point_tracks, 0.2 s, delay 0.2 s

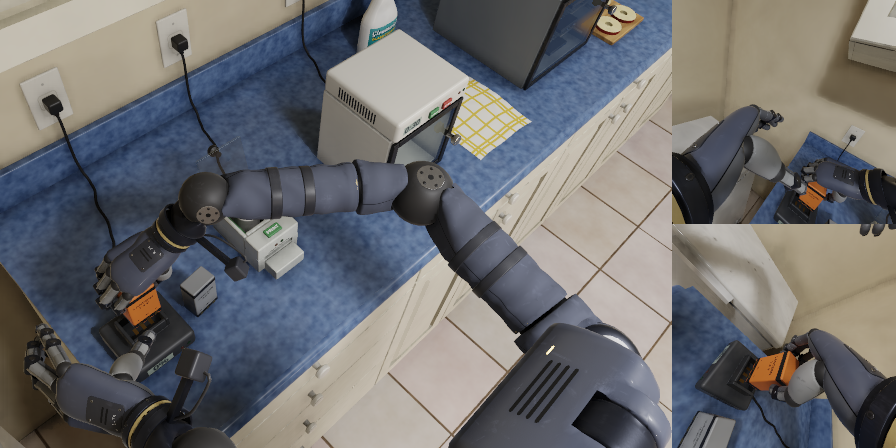R -307 107 949, -35 40 85, -69 51 -52, 47, tips 15 17 124, 21 78 126, 4 79 125, -12 73 122, -28 75 109. L -281 133 721, -29 -41 86, 93 9 36, 96, tips 15 12 123, 21 -106 124, 4 -106 125, -13 -107 122, -28 -104 102. Camera 1023, 9 -57 -81
0: (142.5, 266.3, 0.846)
1: (154.5, 280.3, 0.966)
2: (117.6, 304.9, 0.931)
3: (0.015, 0.017, 0.124)
4: (0.021, 0.078, 0.126)
5: (0.004, 0.079, 0.125)
6: (-0.012, 0.073, 0.122)
7: (-0.028, 0.075, 0.109)
10: (90.4, 404.3, 0.617)
11: (146.8, 337.6, 0.741)
12: (41.1, 335.6, 0.700)
13: (0.015, 0.012, 0.123)
14: (0.021, -0.106, 0.124)
15: (0.004, -0.106, 0.125)
16: (-0.013, -0.107, 0.122)
17: (-0.028, -0.104, 0.102)

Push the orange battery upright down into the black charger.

0: (140.8, 273.2, 0.860)
1: (147.9, 288.4, 0.975)
2: (119.7, 307.3, 0.948)
3: (0.016, 0.039, 0.119)
4: (0.020, 0.064, 0.123)
5: (0.005, 0.071, 0.124)
6: (-0.012, 0.072, 0.122)
7: (-0.028, 0.074, 0.109)
10: (91.1, 404.0, 0.616)
11: (147.5, 337.2, 0.741)
12: (41.7, 335.1, 0.699)
